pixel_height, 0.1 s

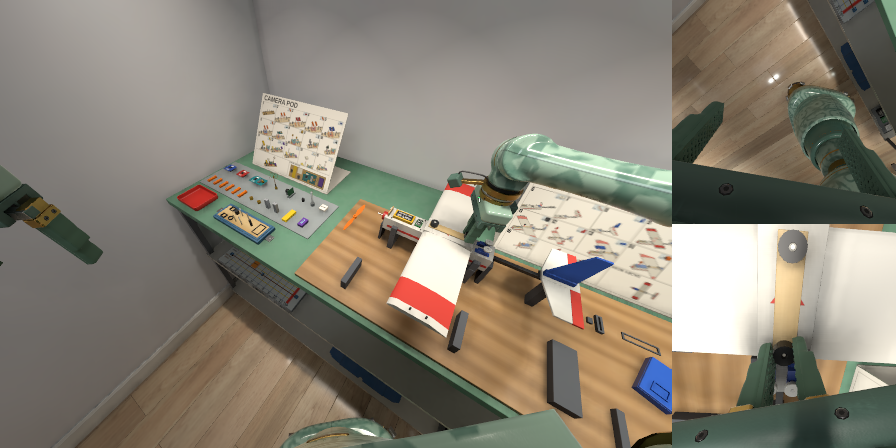R 330 416 364, -1 100 1, 27 -1 96, 18. L -379 235 165, 0 100 0, 99 0 14, 110. Base. Head -8 46. Camera 565, 0 72 69, 100 0 0

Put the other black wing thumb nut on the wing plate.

R469234147500557501482 L036257330 B500500500
